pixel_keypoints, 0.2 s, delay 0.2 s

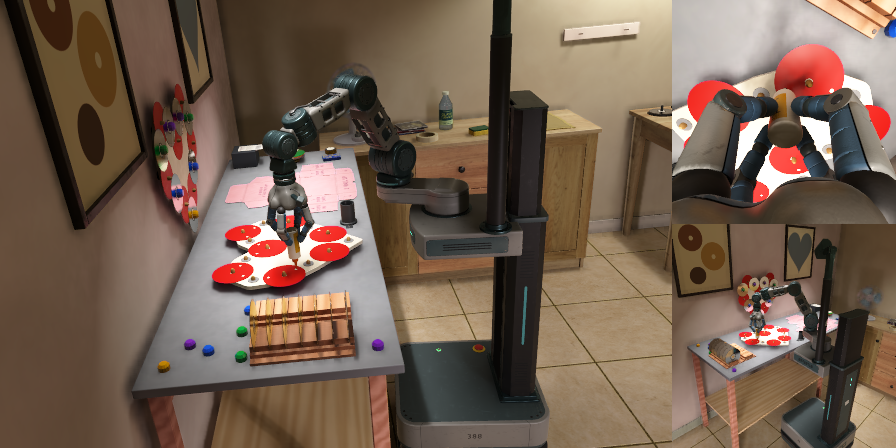R -121 33 1573, 9 91 41, -94 -6 33, 29, tips 0 -23 158, 24 0 157, 0 25 157, -24 0 157. Base. Camera 793, -9 -91 -41

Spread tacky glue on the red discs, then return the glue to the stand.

R462437512473497514462495511t500509497i485502494m500482492r514502494 B500500500
